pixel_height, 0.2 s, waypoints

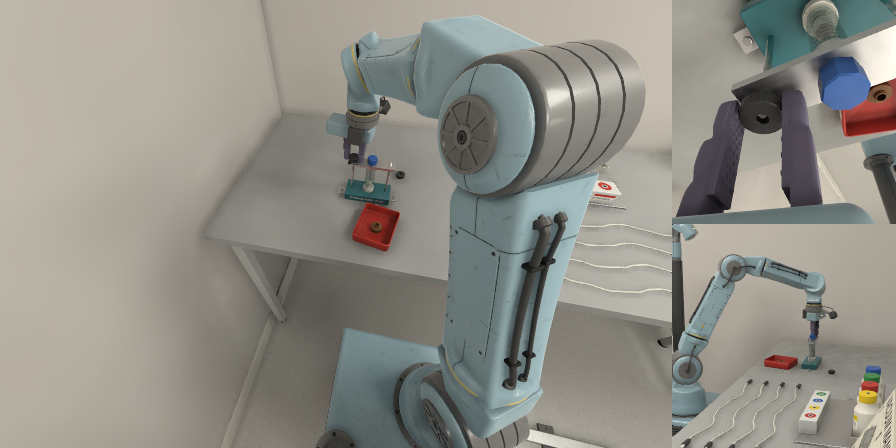R 55 365 484, 0 100 0, 91 0 -41, 24. Camera 489, 0 79 61, 100 0 0

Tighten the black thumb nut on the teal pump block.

R357156124500531500492
